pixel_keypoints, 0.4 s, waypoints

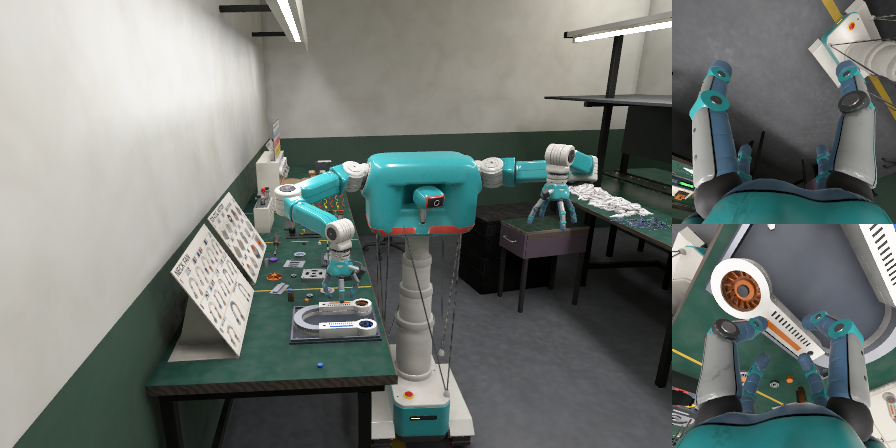R 17 225 1455, 2 95 30, -100 4 -4, 52, tips 0 -32 123, 34 0 123, 0 34 123, -34 0 123. L 706 -12 1490, 2 95 30, -100 3 -2, 126, tips 0 73 123, 73 0 123, 0 -73 123, -73 0 123. Base. Camera 1516, -2 -96 -30

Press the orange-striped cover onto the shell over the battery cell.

R503557502514609502495610502t500501500i496500500m500498499r502500499 Lt500500500 B500500500
